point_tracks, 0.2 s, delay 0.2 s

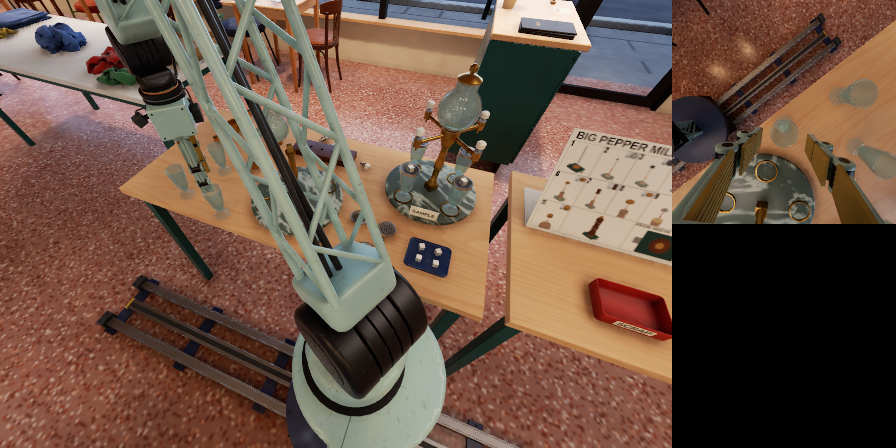R -390 -143 820, 0 62 78, -38 -72 58, 78. Base. Camera 727, 0 -62 -78
0: (185.9, 139.8, 0.726)
1: (204.7, 185.4, 0.792)
2: (201.3, 164.6, 0.848)
base: (0.000, 0.000, 0.000)

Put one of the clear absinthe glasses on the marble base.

0: (190.0, 148.5, 0.749)
1: (208.0, 192.2, 0.814)
2: (204.5, 171.5, 0.871)
